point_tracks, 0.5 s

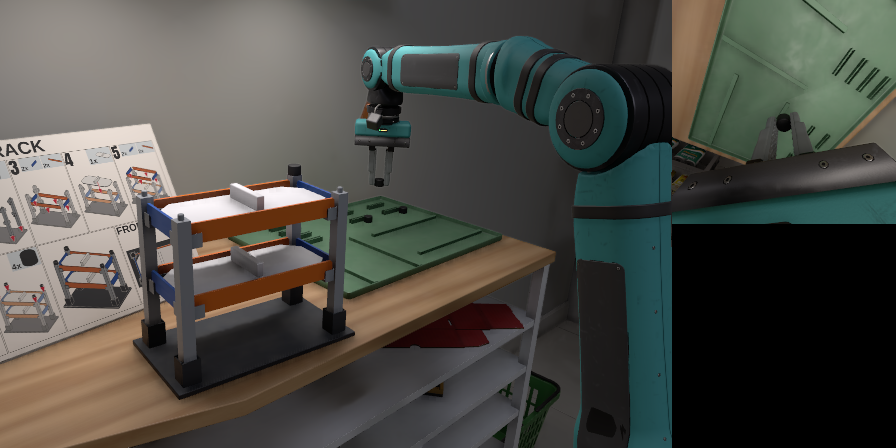R 91 -94 1219, -4 94 33, -100 -6 4, 19. Camera 446, 4 -94 -33
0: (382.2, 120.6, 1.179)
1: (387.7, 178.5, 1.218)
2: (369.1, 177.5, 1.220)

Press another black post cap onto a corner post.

0: (372.1, 97.6, 1.006)
1: (373.1, 165.2, 1.048)
2: (362.6, 165.5, 1.043)
